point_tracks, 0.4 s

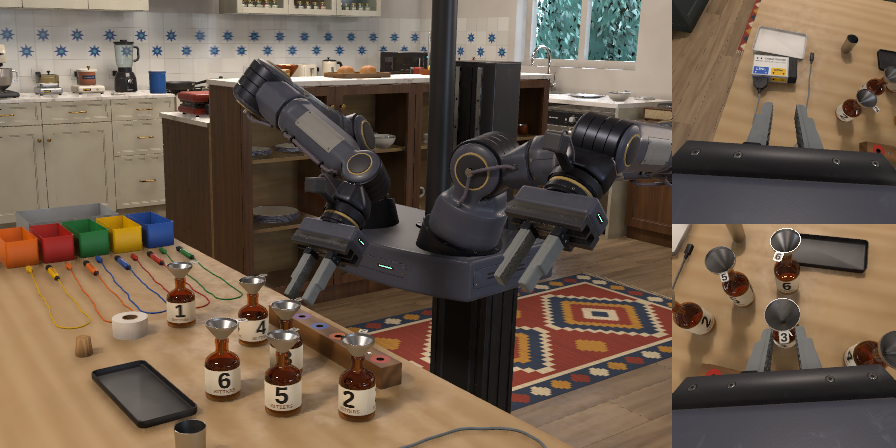R -53 106 1238, -46 82 -35, -76 -15 63, 26. L 217 63 972, -58 75 -32, -64 -18 75, 26. Camera 499, 1 -97 -22
0: (336.3, 228.0, 1.281)
1: (311.6, 295.4, 1.224)
2: (289.6, 289.2, 1.253)
10: (564.3, 201.3, 1.010)
11: (500.5, 271.6, 0.989)
12: (531.2, 280.2, 0.955)

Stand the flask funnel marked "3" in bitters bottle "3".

0: (338.0, 225.3, 1.283)
1: (313.4, 292.5, 1.226)
2: (291.4, 286.4, 1.254)
10: (564.3, 201.4, 1.010)
11: (500.4, 271.7, 0.989)
12: (531.2, 280.3, 0.955)
